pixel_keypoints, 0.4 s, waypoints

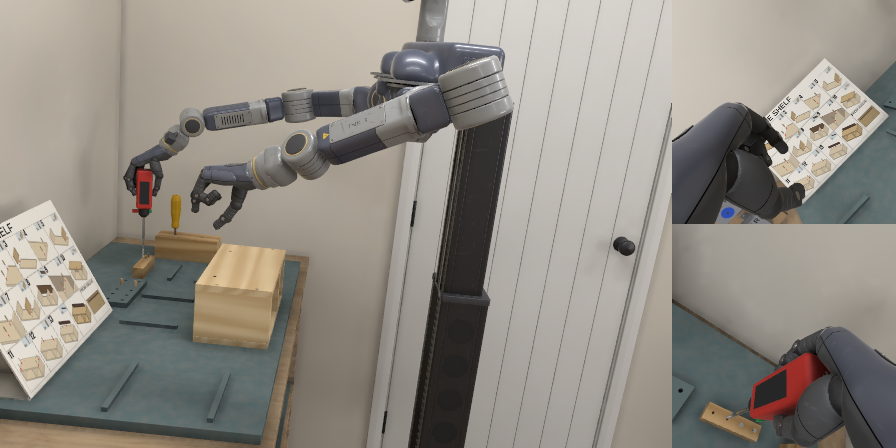R -531 -89 1782, -14 96 23, -99 -14 0, 36, tips 3 20 123, 22 68 125, 6 74 126, -12 65 122, -28 66 110. L -237 -18 1196, -49 80 34, 80 57 -18, 22, tips 15 -21 124, 15 -73 125, 7 -43 74, -10 -40 66, -21 -39 59. Base. Camera 678, 10 -96 -25

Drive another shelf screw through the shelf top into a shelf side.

R328348436332418440316416434t504517497i499489497m499492498r500500500l500500500 L401403500382495499362473500t500500500i500500500m500500500r500500500l500500500 B500500500
